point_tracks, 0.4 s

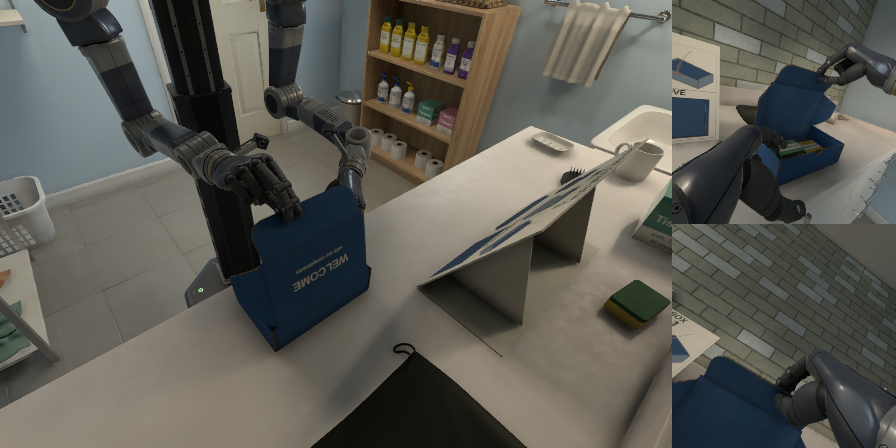R -70 -17 520, 62 78 -12, 33 -39 -86, 0, tips 16 41 122, 25 52 126, 7 52 125, -10 41 57, -22 41 52. L -31 -8 753, -64 77 -5, -48 -34 81, 77, tips 15 -1 124, 24 -92 125, 6 -94 125, -10 -40 66, -21 -39 59. Base. Camera 559, 2 -75 -66
0: (241.0, 151.2, 0.534)
1: (286.8, 214.3, 0.529)
2: (289.7, 208.7, 0.512)
3: (0.016, 0.041, 0.122)
4: (0.025, 0.052, 0.126)
5: (0.007, 0.052, 0.125)
6: (-0.010, 0.041, 0.057)
7: (-0.022, 0.041, 0.052)
10: (355.8, 177.1, 0.760)
11: (311.4, 212.4, 0.793)
12: (331.2, 227.2, 0.714)
13: (0.015, -0.001, 0.124)
14: (0.024, -0.092, 0.125)
15: (0.006, -0.094, 0.125)
16: (-0.010, -0.040, 0.066)
17: (-0.021, -0.039, 0.059)
base: (0.000, 0.000, 0.000)

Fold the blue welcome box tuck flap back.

0: (244.3, 181.5, 0.592)
1: (286.9, 231.5, 0.555)
2: (287.7, 223.8, 0.540)
3: (0.018, 0.065, 0.111)
4: (0.019, 0.032, 0.117)
5: (0.005, 0.038, 0.117)
6: (-0.011, 0.041, 0.057)
7: (-0.022, 0.042, 0.051)
10: (356.2, 179.5, 0.761)
11: (311.9, 214.3, 0.794)
12: (331.2, 229.6, 0.719)
13: (0.015, -0.002, 0.124)
14: (0.024, -0.093, 0.125)
15: (0.003, -0.088, 0.125)
17: (-0.021, -0.039, 0.058)
